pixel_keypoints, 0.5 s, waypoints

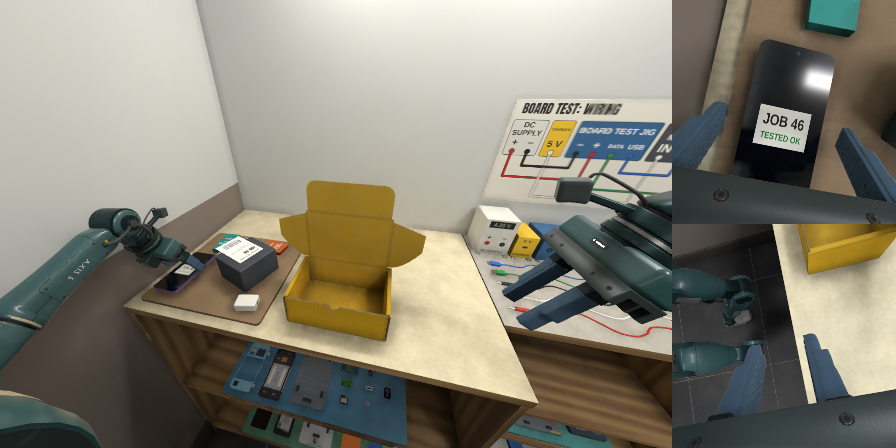R 247 107 296, -49 69 53, 22 -49 84, 35. L -434 113 636, 10 55 83, 98 11 -19, 97. Base. Camera 470, 0 -86 -51

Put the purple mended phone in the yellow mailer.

R791533500 L318537520367569518333561517 B500500500
